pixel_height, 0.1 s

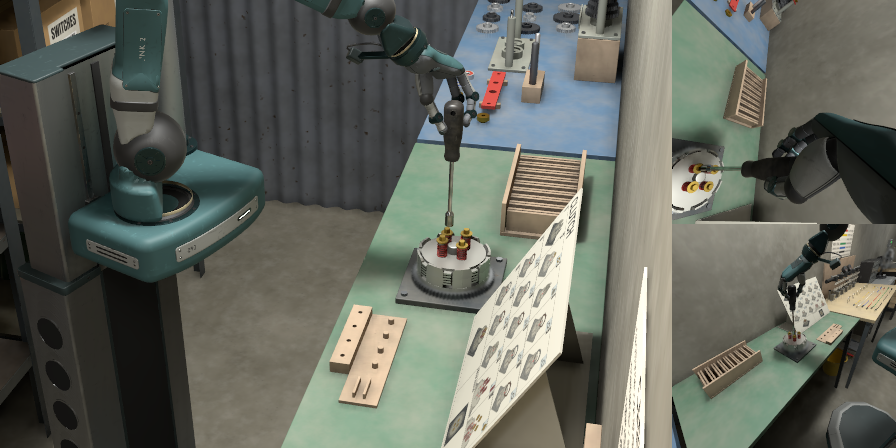R 175 742 1602, 24 91 -33, 80 0 60, 25, tips 15 25 124, 24 63 125, 6 67 125. Base. Camera 1041, -1 50 86, 100 2 0

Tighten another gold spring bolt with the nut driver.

R461121302500502500485t503529490i497484495m500486495 B500500500
